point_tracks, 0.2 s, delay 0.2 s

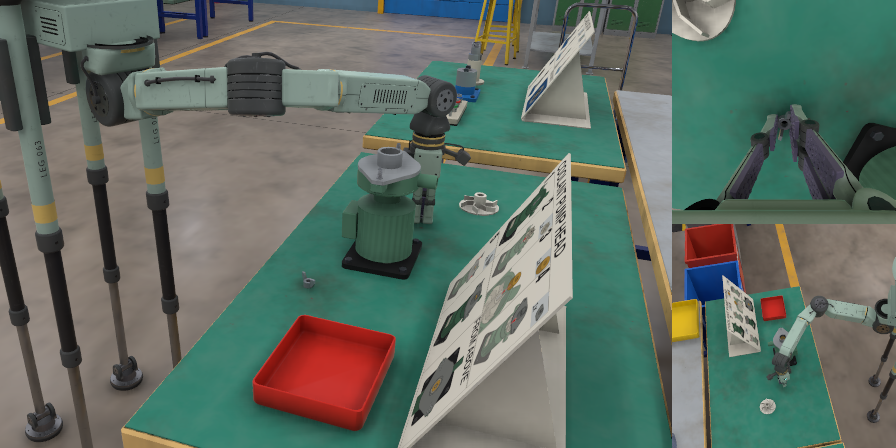R 177 -24 1339, -3 90 44, -7 43 -90, 15. Base. Camera 585, 3 -90 -44
0: (425.7, 157.1, 1.286)
1: (420.0, 208.2, 1.355)
2: (420.9, 215.2, 1.323)
base: (0.000, 0.000, 0.000)

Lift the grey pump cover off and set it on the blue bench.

0: (425.7, 157.1, 1.287)
1: (419.7, 205.5, 1.367)
2: (421.2, 218.2, 1.311)
